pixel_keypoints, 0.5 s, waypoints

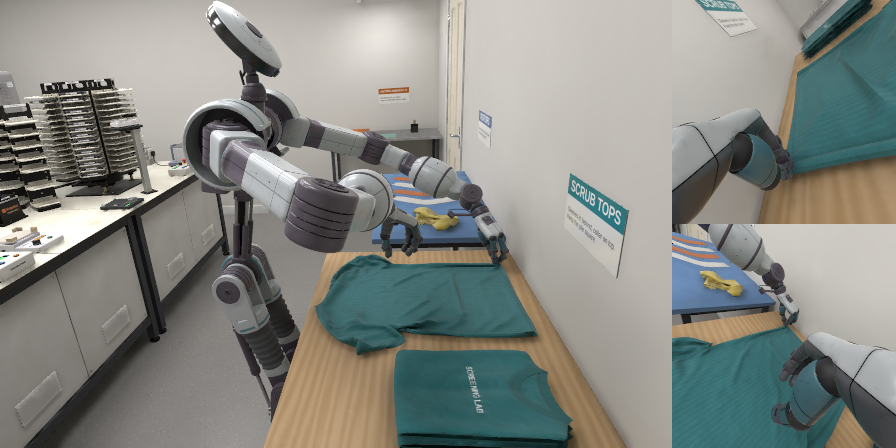R 192 80 1372, -2 89 45, 92 -16 36, 40, tips 21 27 154, 29 88 154, 6 89 155. L 593 127 1640, 29 93 22, -25 -15 96, 0, tips 21 -51 153, 31 -61 154, 7 -63 154. Base. Camera 763, -7 -94 -35

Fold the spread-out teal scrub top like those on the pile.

R560481512549538501567532507t500500500 L651505500655549503660551497t505465483i497523488m500511494 B500500500
